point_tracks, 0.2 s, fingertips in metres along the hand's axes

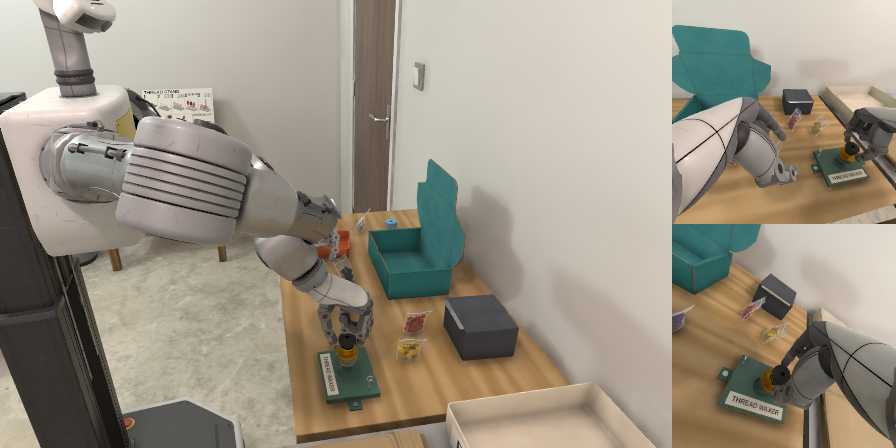R 21 209 834, 0 90 43, 100 0 1, 20, tips 14 25 134, 16 76 135, 7 47 75, -11 43 67. L -39 71 969, 17 96 -22, -97 11 -23, 28, tips 14 -20 134, 17 -82 135, 7 -47 81, -11 -43 71. Base. Camera 636, -1 -91 -42
0: (347.1, 281.3, 0.782)
1: (335.3, 335.9, 0.834)
2: (357.0, 335.8, 0.834)
3 thumb: (0.014, 0.025, 0.134)
4 index: (0.016, 0.076, 0.135)
5 middle: (0.007, 0.047, 0.075)
6 ring: (-0.011, 0.043, 0.067)
10: (308.4, 202.9, 0.996)
11: (306.0, 257.3, 0.963)
12: (327.6, 254.4, 0.974)
13 thumb: (0.014, -0.020, 0.134)
14 index: (0.017, -0.082, 0.135)
15 middle: (0.007, -0.047, 0.081)
16 ring: (-0.011, -0.043, 0.071)
base: (0.000, 0.000, 0.000)

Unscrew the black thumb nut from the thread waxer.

0: (346.8, 280.5, 0.784)
1: (336.6, 332.3, 0.844)
2: (356.1, 338.9, 0.826)
3 thumb: (0.015, 0.024, 0.134)
4 index: (0.017, 0.076, 0.135)
5 middle: (0.006, 0.047, 0.077)
6 ring: (-0.011, 0.043, 0.071)
10: (308.6, 203.0, 0.996)
11: (306.2, 257.3, 0.963)
12: (327.8, 254.4, 0.974)
13 thumb: (0.013, -0.020, 0.134)
14 index: (0.016, -0.082, 0.135)
15 middle: (0.007, -0.047, 0.080)
